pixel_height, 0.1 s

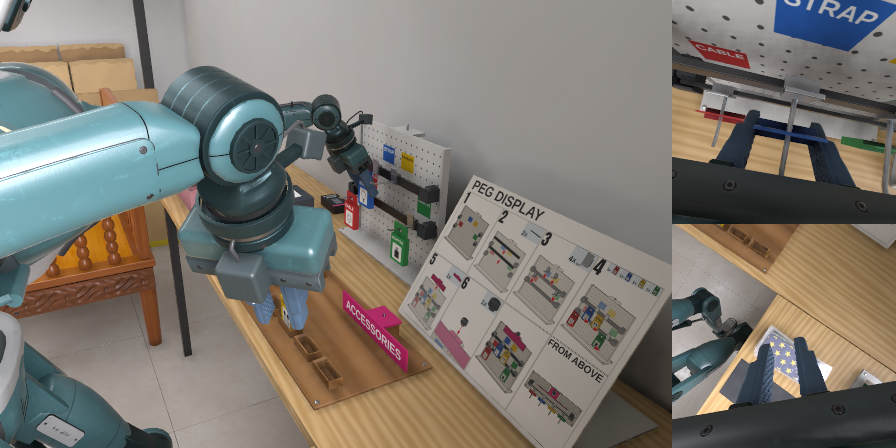R -50 266 423, 10 91 40, 96 1 -28, 22. L 69 413 1183, 43 88 21, 45 -1 -89, 49. Base. Camera 574, 0 39 92, 100 0 0

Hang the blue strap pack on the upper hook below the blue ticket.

R280310308 L366186161500500500497 B500500500
